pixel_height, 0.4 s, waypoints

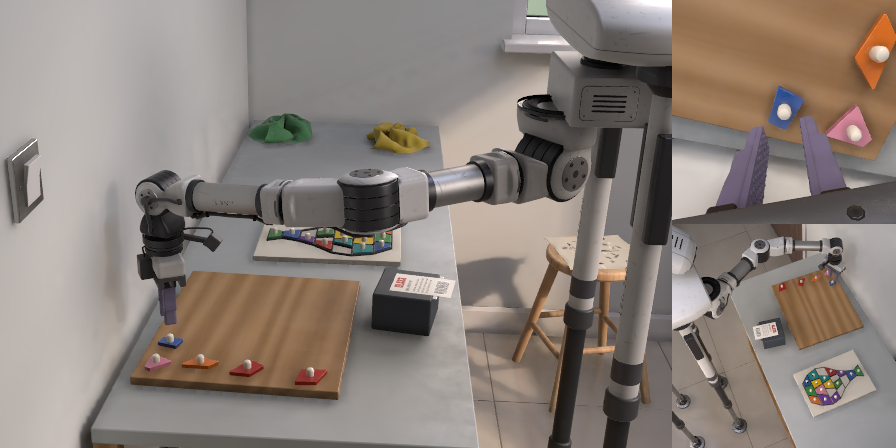R -282 773 1458, 0 100 0, 36 0 -93, 26. Base. Camera 851, 1 38 92, 100 -2 0

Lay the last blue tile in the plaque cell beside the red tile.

R168332038 B500500500
